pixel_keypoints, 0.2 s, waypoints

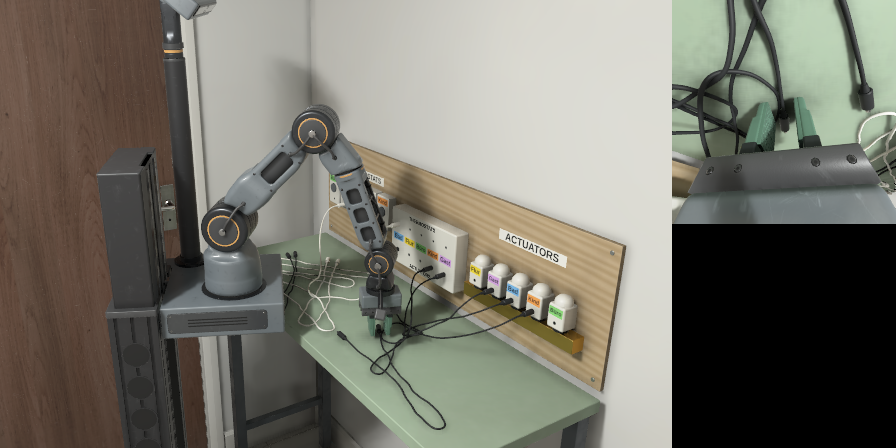R 106 254 1646, 0 92 39, -99 5 -12, 27. Base. Camera 837, 0 -94 -35

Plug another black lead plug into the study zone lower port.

R544588500552651501534654499 B500500500
